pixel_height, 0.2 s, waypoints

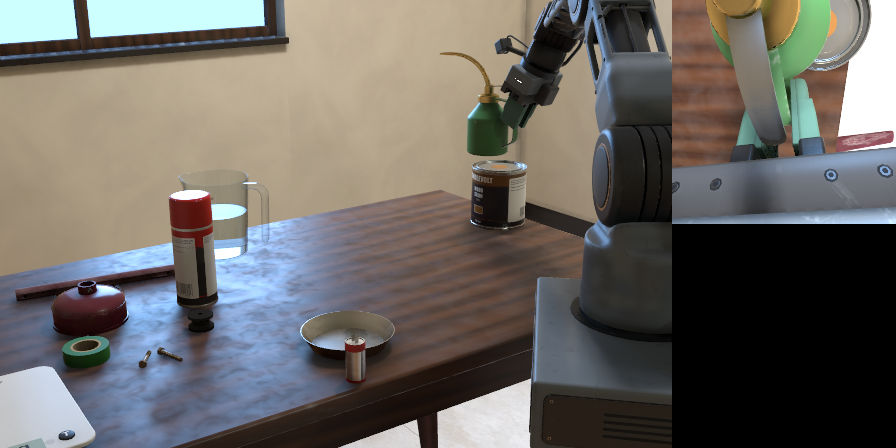R 324 293 1564, -31 89 32, 74 1 68, 14. Camera 521, -1 30 95, 100 2 0

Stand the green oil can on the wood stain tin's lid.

R515116229501500500486
